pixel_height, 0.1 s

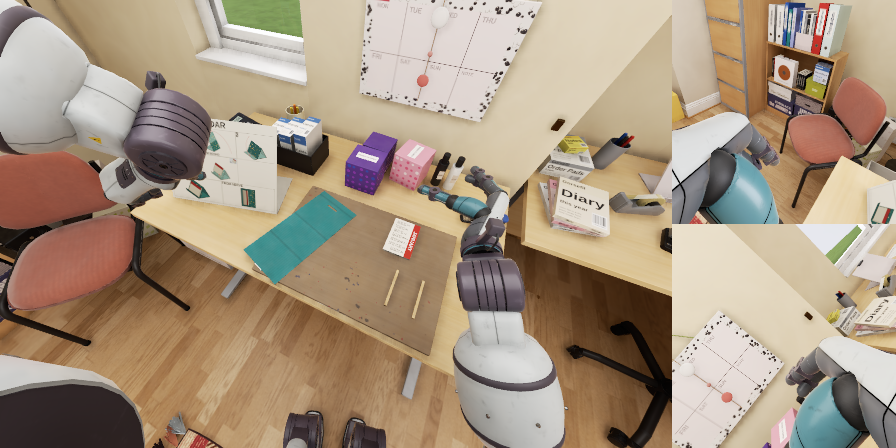R 261 396 397, -40 16 90, 92 3 40, 119, tips 21 -14 152, 29 130 154, 6 124 154. L -357 371 356, -17 83 54, 90 -9 42, 83, tips 21 14 152, 22 -125 154, 8 -55 93. Base. Head 8 55. Camera 719, 0 82 58, 100 0 0

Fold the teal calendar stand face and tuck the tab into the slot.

R451181322500500500469i493500499m502433454 L163187348500500500501t500500500i500496498m500500500 B500500500
